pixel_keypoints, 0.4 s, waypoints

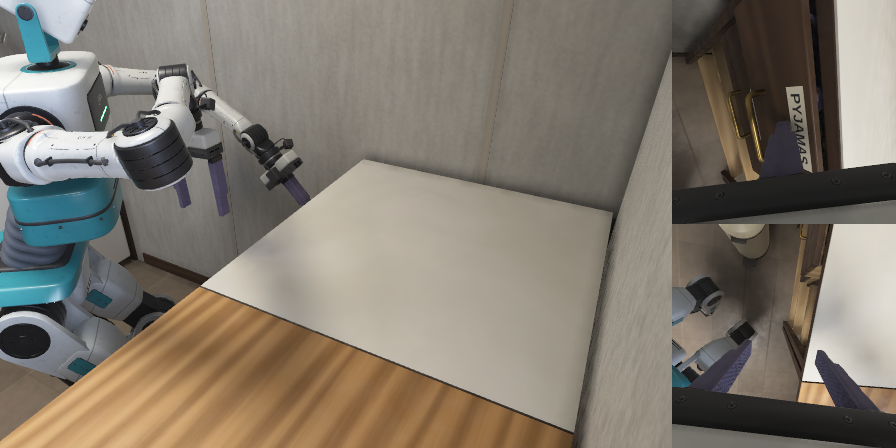R -281 -41 1064, 8 88 47, 87 17 -47, 100. L -67 -39 1416, 62 78 6, 61 -43 -66, 0. Base. Camera 1417, -1 -86 -51

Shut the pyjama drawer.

R356389500348463501389476500 L455431494483477493478484497 B500500500
